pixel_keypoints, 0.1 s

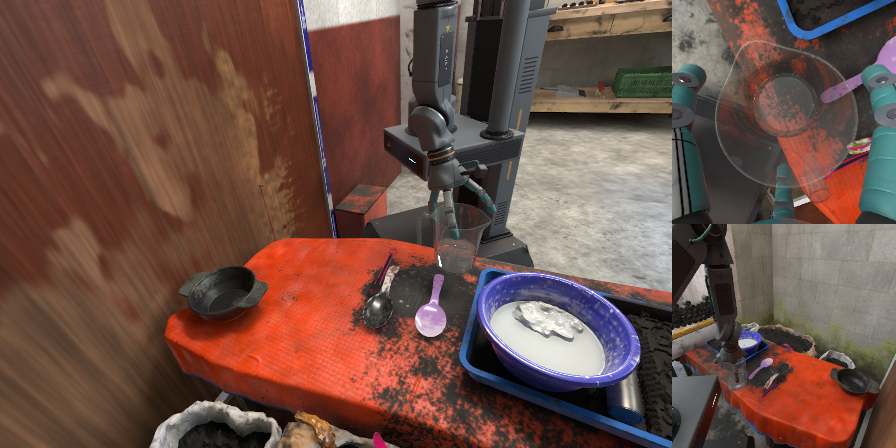R 299 -10 764, 34 91 23, -94 34 5, 142, tips 0 -82 147, 71 41 147, -71 41 147. Camera 1024, -12 -83 -54

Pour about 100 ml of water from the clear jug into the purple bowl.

R608430508652483509589515508t500500500i500500500m500500500
